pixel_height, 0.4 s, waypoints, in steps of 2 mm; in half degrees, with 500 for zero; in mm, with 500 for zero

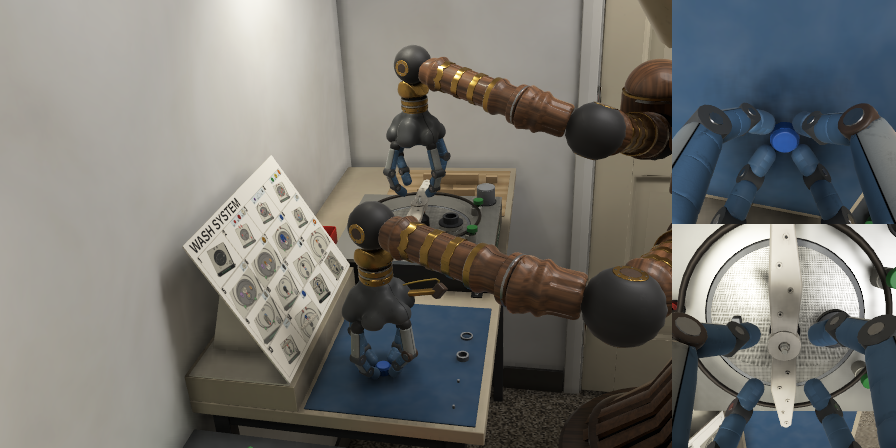R 131 643 1542, 0 100 0, 50 0 -87, 68, tips 0 -44 178, 44 0 178, 0 44 179, -44 0 179. L 10 797 1074, 0 100 0, 72 0 -69, 31, tips 0 25 179, 26 0 179, 0 -26 179, -25 0 179. Camera 1679, -4 43 90, 100 10 0

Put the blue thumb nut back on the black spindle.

R417183518500500500499t500500500i500500500m500499500r500500500 L382362441500500500479t500494499i493500498m500508498r507500498
